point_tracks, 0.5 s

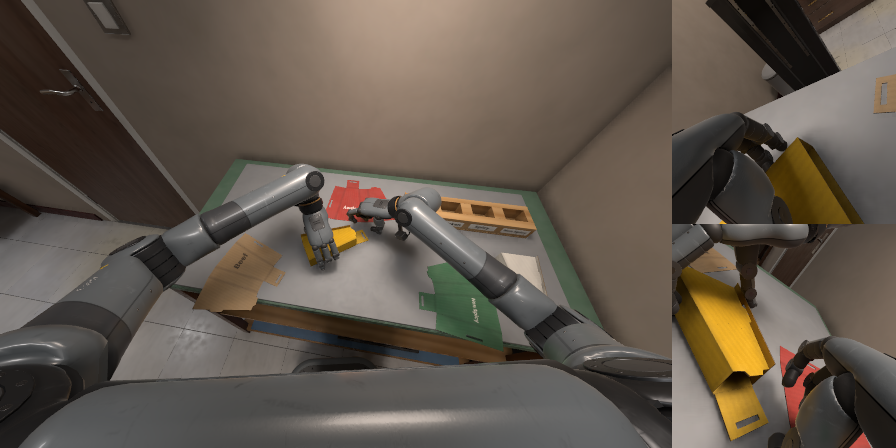R 91 4 733, -15 50 85, -84 -52 15, 28, tips 17 15 108, 27 77 109, 6 44 75, -13 40 66. L -49 74 674, 8 52 85, -37 -78 51, 96, tips 17 25 116, 29 -103 124, 6 -80 124, -16 -88 121. Base. Camera 631, 0 -59 -81
0: (373.7, 203.1, 0.630)
1: (369.1, 228.0, 0.729)
2: (356.4, 220.4, 0.736)
3: (0.017, 0.015, 0.108)
4: (0.027, 0.077, 0.109)
5: (0.006, 0.044, 0.075)
6: (-0.013, 0.040, 0.066)
10: (312.2, 227.5, 0.572)
11: (312.6, 232.3, 0.704)
12: (325.3, 264.5, 0.645)
13: (0.017, 0.025, 0.116)
14: (0.029, -0.103, 0.124)
15: (0.006, -0.080, 0.124)
16: (-0.016, -0.088, 0.121)
base: (0.000, 0.000, 0.000)

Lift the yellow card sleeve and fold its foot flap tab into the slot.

0: (372.9, 204.7, 0.635)
1: (368.7, 229.3, 0.733)
2: (356.1, 221.6, 0.741)
3: (0.018, 0.015, 0.108)
5: (0.006, 0.044, 0.074)
10: (309.3, 228.2, 0.570)
11: (312.9, 234.0, 0.699)
12: (324.1, 262.3, 0.647)
13: (0.017, 0.019, 0.118)
14: (0.029, -0.101, 0.125)
15: (0.006, -0.077, 0.124)
16: (-0.016, -0.087, 0.121)
